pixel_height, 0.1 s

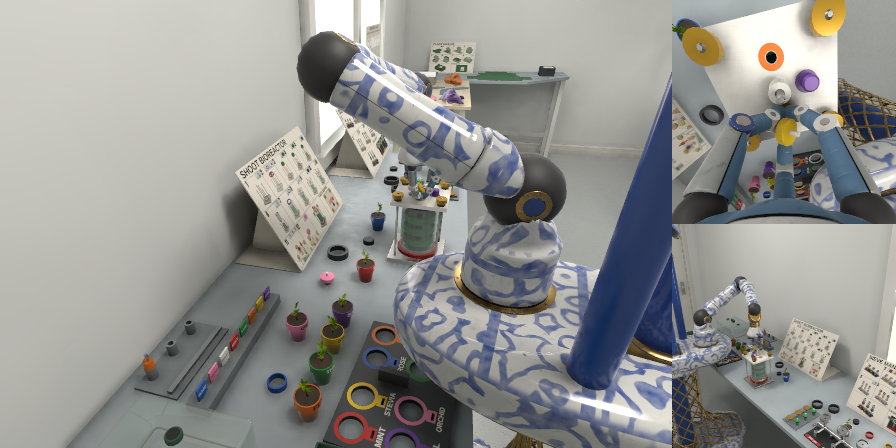R 197 409 894, 14 99 7, 49 -1 -87, 0, tips 0 -5 146, 6 4 147, -6 5 146. Base. Camera 602, -1 48 88, 100 2 0

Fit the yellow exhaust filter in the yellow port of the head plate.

R417193191500500500506t500513493i483489488m516490489 B500500500
